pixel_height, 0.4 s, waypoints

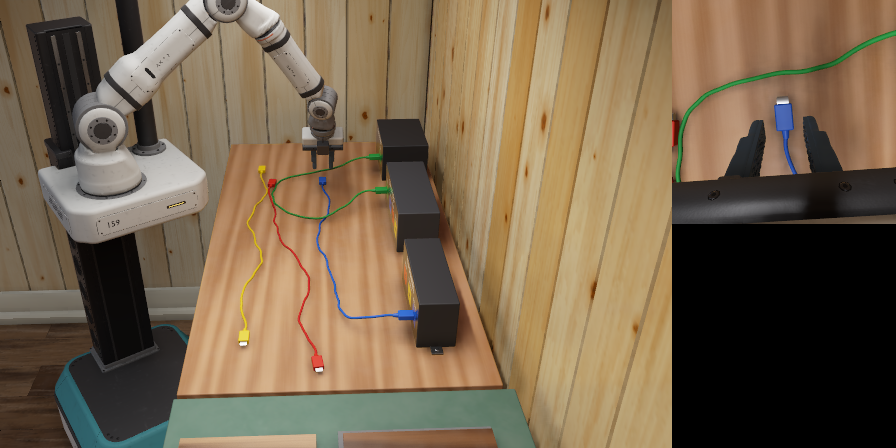R -41 870 1793, -2 94 33, 100 1 3, 35. Base. Camera 935, 0 51 86, 100 0 0

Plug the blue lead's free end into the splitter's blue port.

R321165056501500500500 B500500500
